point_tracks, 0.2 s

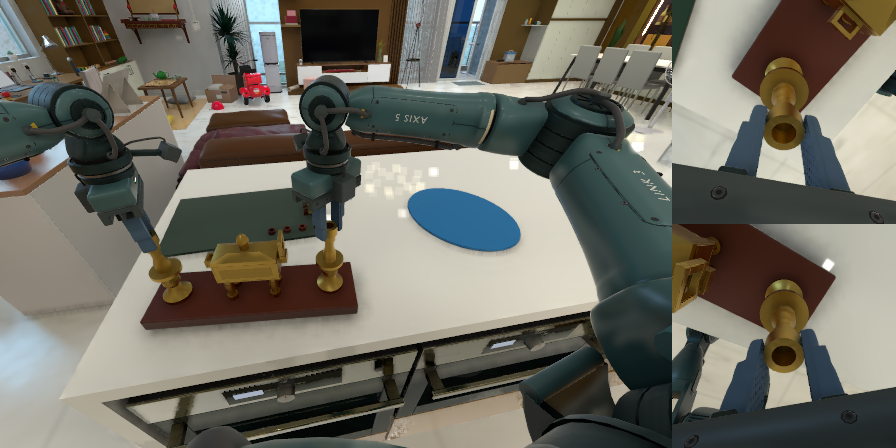R -12 7 477, 0 79 61, 69 -44 58, 29. L -324 24 456, 0 79 62, 49 54 -69, 29. Base. Head -22 38. Camera 486, 0 -79 -62
0: (326.7, 165.1, 0.404)
1: (318.2, 233.3, 0.463)
2: (337.4, 221.0, 0.491)
10: (110.0, 174.4, 0.382)
11: (146.5, 245.8, 0.439)
12: (146.4, 229.3, 0.473)
base: (0.000, 0.000, 0.000)
head: (-0.383, 0.664)

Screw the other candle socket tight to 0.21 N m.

0: (326.4, 165.6, 0.403)
1: (322.8, 228.0, 0.475)
2: (333.4, 225.7, 0.480)
10: (109.9, 174.4, 0.382)
11: (142.7, 241.1, 0.448)
12: (149.0, 233.3, 0.464)
